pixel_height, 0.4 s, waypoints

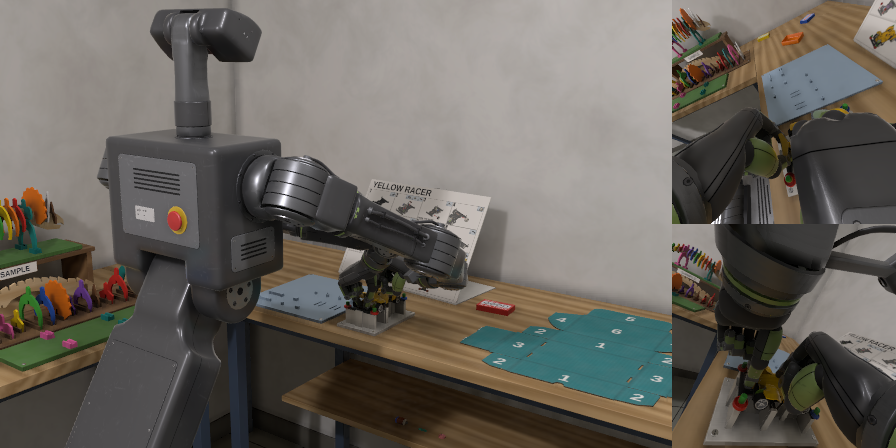R 95 584 1772, -53 75 38, -44 -63 64, 0, tips 21 44 80, 17 47 124, 6 44 75, -10 40 66, -23 39 59. L 61 608 1744, 14 97 22, 84 0 -54, 0, tips 13 -37 123, 17 -58 125, 7 -45 63, -11 -43 56, -22 -42 51. Base. Camera 664, 0 23 97, 100 0 0

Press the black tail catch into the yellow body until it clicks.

R375290076t500500500i500500500m500500500r500500500l500500500 L362303053499500500500t506470486i505530484m500500500r500500500l500500500 B500500500
